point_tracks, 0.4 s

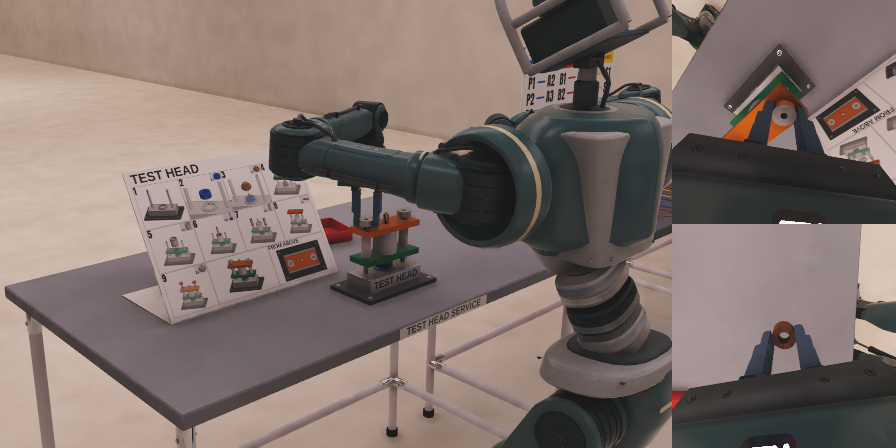R 362 -13 1847, 0 95 30, 67 23 -71, 28. L 62 -7 1617, -1 96 30, -97 -8 24, 28. Base. Camera 628, 0 -95 -30
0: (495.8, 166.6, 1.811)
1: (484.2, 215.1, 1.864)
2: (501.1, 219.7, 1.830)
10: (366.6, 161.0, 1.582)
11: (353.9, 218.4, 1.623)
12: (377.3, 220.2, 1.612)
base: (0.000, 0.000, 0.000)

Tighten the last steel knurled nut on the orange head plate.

0: (495.9, 166.6, 1.811)
1: (489.2, 216.4, 1.854)
2: (496.2, 218.3, 1.840)
10: (366.4, 161.0, 1.582)
11: (353.0, 222.0, 1.600)
12: (377.8, 216.7, 1.635)
